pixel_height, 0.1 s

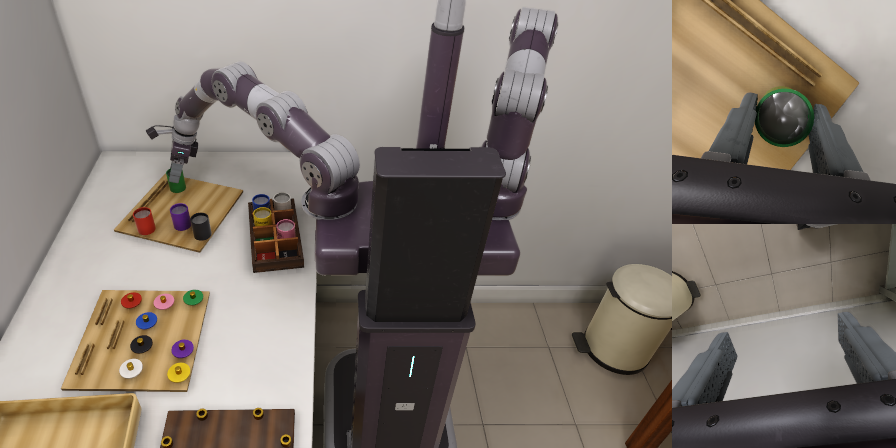R 455 959 1243, 0 100 0, -100 0 -1, 94. L -471 1003 1343, -34 94 -6, -16 1 99, 48. Base. Camera 1072, 1 67 74, 100 -1 0

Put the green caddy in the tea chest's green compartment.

R493183112 L174171070500500500494 B500500500
